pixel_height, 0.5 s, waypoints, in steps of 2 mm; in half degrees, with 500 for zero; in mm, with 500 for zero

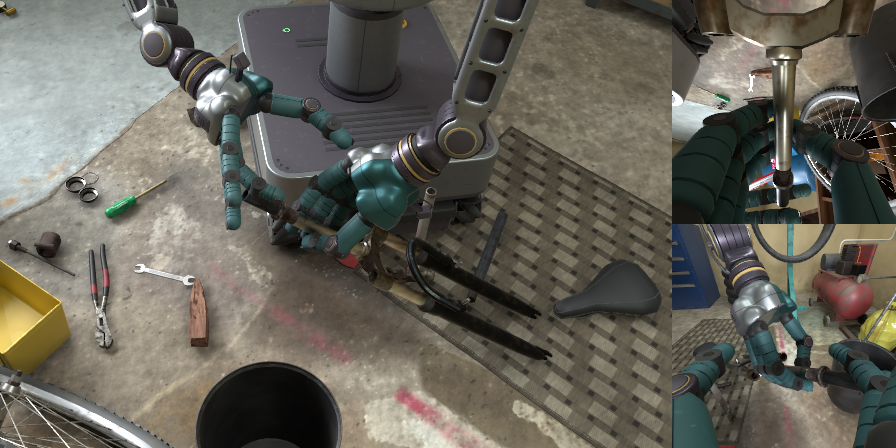R 8 911 904, 75 21 -62, -64 1 -77, 151, tips 0 -95 232, 37 164 206, 0 85 235, -37 160 211. L 29 1033 848, -63 77 -2, 4 1 -100, 0, tips 0 15 231, 37 -5 232, 0 -8 235, -37 -7 234. Camera 1402, 5 76 65, 100 -7 0

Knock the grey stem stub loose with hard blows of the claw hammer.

R303163246500501497489t500508500i500501500m500497500r500505496 L313232186501499501501t500484493i500502499m500511496r500512495
